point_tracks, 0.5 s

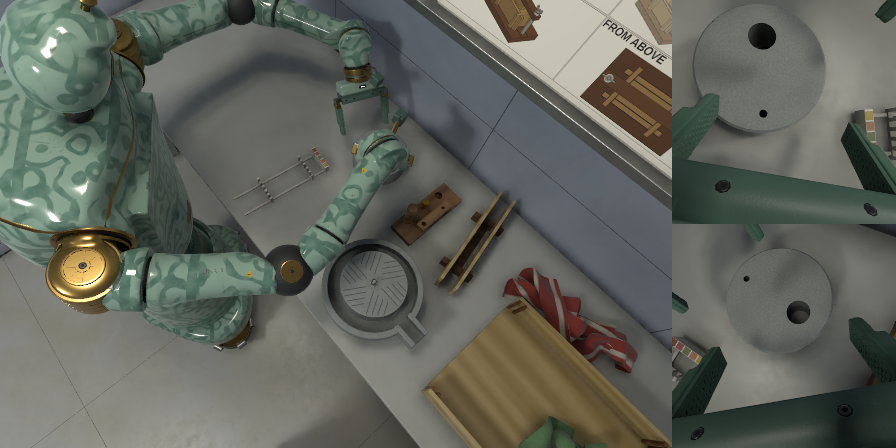R 114 -169 983, 11 -15 98, 97 21 -8, 110. L 75 -266 1067, 16 81 57, -95 29 -15, 110. Base. Camera 982, 2 -40 -92
0: (381.7, 153.3, 0.865)
1: (355.5, 149.1, 0.988)
2: (407.5, 159.7, 0.978)
10: (357.6, 77.8, 0.999)
11: (340.2, 129.5, 1.057)
12: (385.7, 117.4, 1.076)
base: (0.000, 0.000, 0.000)

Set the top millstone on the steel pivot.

0: (376.5, 165.6, 0.911)
1: (352.1, 160.2, 1.033)
2: (401.7, 170.4, 1.024)
10: (365.8, 82.6, 1.040)
11: (348.5, 132.1, 1.098)
12: (392.2, 120.5, 1.118)
